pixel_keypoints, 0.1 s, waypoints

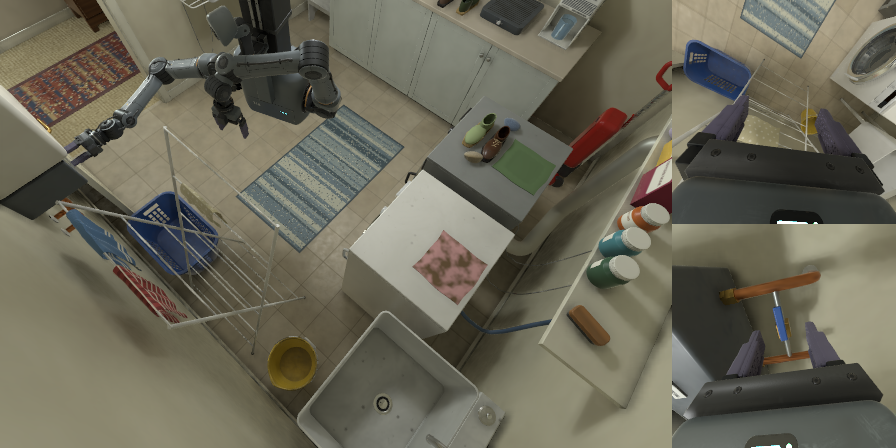R -1145 -283 1400, -66 68 -32, -2 41 91, 58. L -403 -371 1290, -3 41 91, 93 35 -13, 94. Base. Camera 2282, 3 -41 -91

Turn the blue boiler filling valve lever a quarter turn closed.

R259376500227392500241408500 L389326500411366500385352500 B500500500
